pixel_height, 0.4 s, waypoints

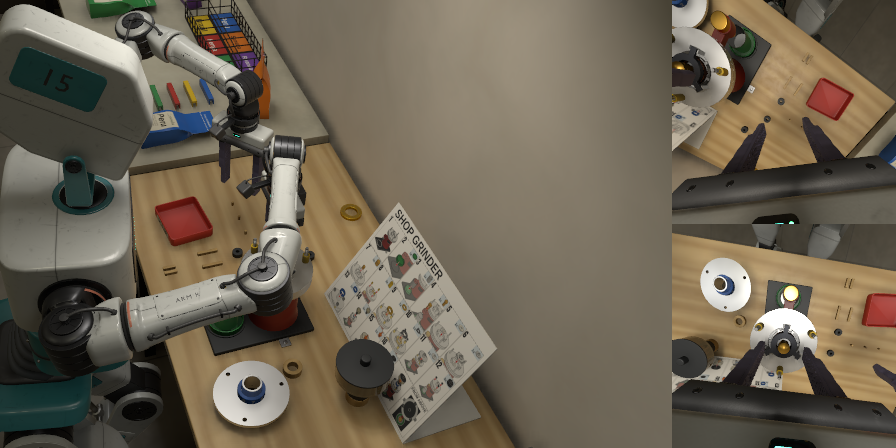R 19 1205 1152, 0 100 0, -38 0 92, 70. L -75 1207 1345, 0 100 0, -90 0 44, 68. Base. Camera 1434, 8 70 71, 99 -12 0

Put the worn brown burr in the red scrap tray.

R276260184500500500500 L240181227 B500500500
